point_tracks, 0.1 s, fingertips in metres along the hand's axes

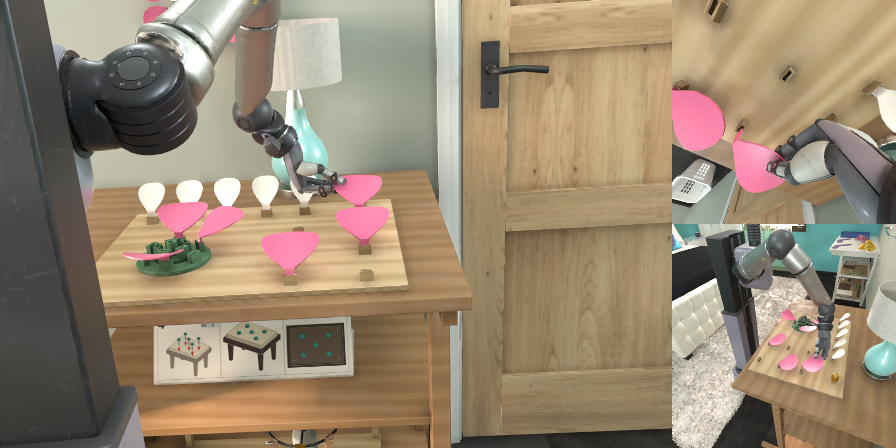R 5 -71 1201, 97 23 1, -19 77 61, 0, tips 13 31 105, 18 43 106, 4 44 104, -10 42 102. Base. Camera 1237, -7 -93 -35
0: (273.7, 168.6, 1.200)
1: (338.9, 179.6, 1.195)
2: (336.8, 188.5, 1.207)
3 thumb: (0.013, 0.031, 0.105)
4 index: (0.018, 0.043, 0.106)
5 middle: (0.004, 0.044, 0.104)
6 ring: (-0.010, 0.042, 0.102)
base: (0.000, 0.000, 0.000)

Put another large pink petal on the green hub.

0: (250.4, 160.7, 1.169)
1: (317.8, 169.6, 1.178)
2: (315.4, 178.9, 1.189)
3 thumb: (0.013, 0.041, 0.101)
4 index: (0.018, 0.041, 0.104)
5 middle: (0.003, 0.044, 0.104)
6 ring: (-0.011, 0.040, 0.102)
